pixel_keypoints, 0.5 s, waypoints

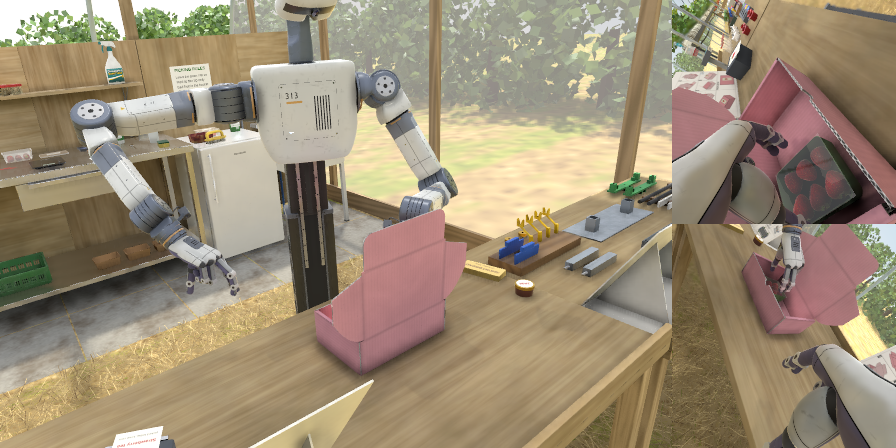R -292 153 1119, 13 96 26, 96 -6 -27, 96, tips 15 -12 123, 24 104 125, 6 106 125, -10 40 67, -22 39 60. L 150 185 1138, 24 96 11, 81 -26 53, 86, tips 15 6 124, 24 -96 126, 7 -94 125, -10 -40 66, -21 -39 60. Base. Camera 669, -7 -93 -36

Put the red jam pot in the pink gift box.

R366524500t500500500i500502499m500500500r500500500l500500500 L541507503568569502537589505t500495499i500501500m500501500r500500501l500499500 B500500500
